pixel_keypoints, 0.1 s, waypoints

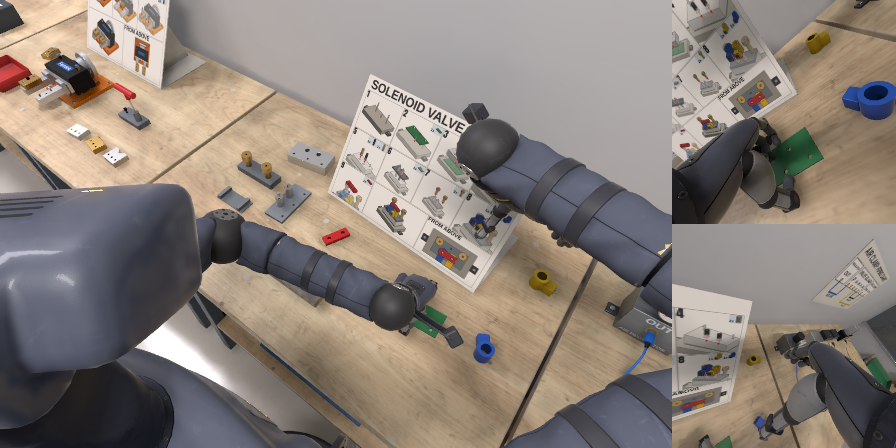R 290 10 672, 3 60 80, 100 -7 2, 96, tips 15 -12 123, 21 106 124, 4 106 125, -13 107 122, -28 104 102. L 164 184 862, 3 61 79, -56 67 -49, 31, tips 16 -15 108, 16 -79 108, 6 -43 72, -10 -40 64, -22 -39 57. Base. Camera 799, -3 -61 -79

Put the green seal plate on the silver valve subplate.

R708429500 L587588496575641501582622492t499497500i500505500m500500497r500500498l500500499 B500500500
